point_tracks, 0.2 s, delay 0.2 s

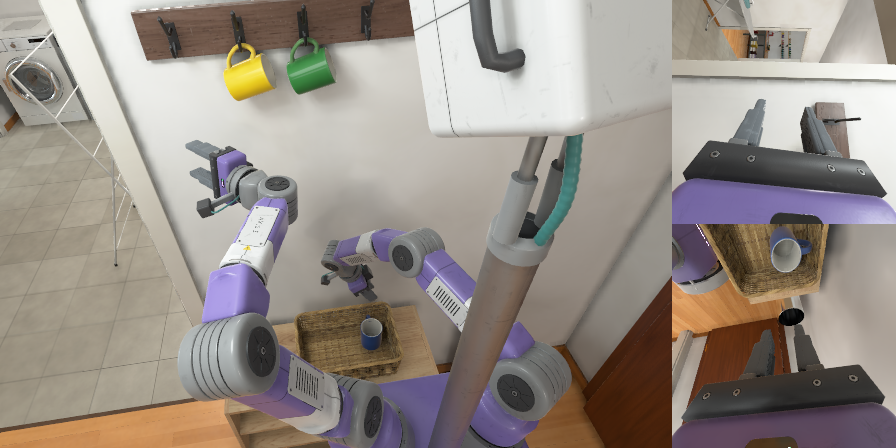R 107 212 1322, 48 56 68, -19 -69 70, 29. L -277 -128 844, -79 -40 47, 6 -81 -58, 50. Camera 1417, -4 -73 -68
0: (351.9, 272.7, 1.241)
1: (371.3, 297.4, 1.305)
2: (367.4, 284.7, 1.339)
10: (237.1, 179.6, 0.787)
11: (193.8, 142.6, 0.824)
12: (198.3, 174.1, 0.864)

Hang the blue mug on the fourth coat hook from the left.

0: (350.3, 278.1, 1.260)
1: (371.0, 303.0, 1.318)
2: (367.7, 290.6, 1.354)
10: (237.3, 179.5, 0.787)
11: (194.0, 142.5, 0.823)
12: (198.4, 174.0, 0.864)
